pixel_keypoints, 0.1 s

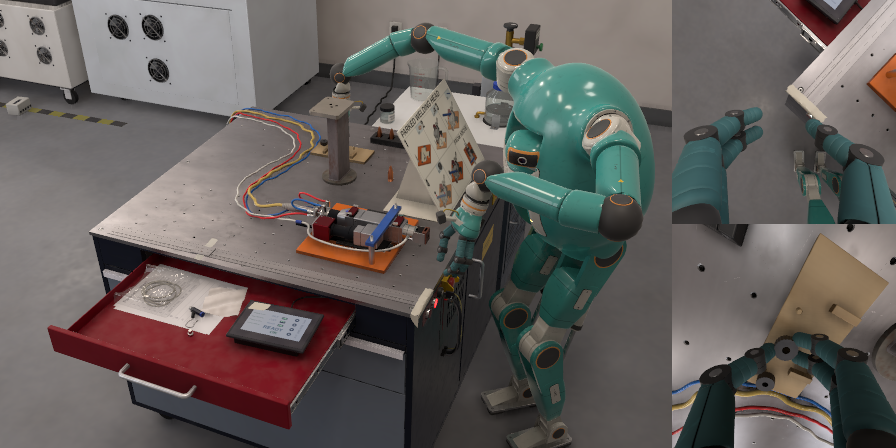R 20 -285 2620, 1 85 52, 10 52 -85, 16, tips 0 -17 144, 12 17 146, -12 15 146. L 260 93 1815, -33 85 41, -27 -50 82, 47, tips 0 33 146, 12 -32 146, -12 -31 146. Base. Camera 2002, -3 -84 -54

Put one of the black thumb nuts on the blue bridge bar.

R504310493505359491505363496t500517492i500484494m500486495 L629492500t500500500i500500500m500500500 B500500500
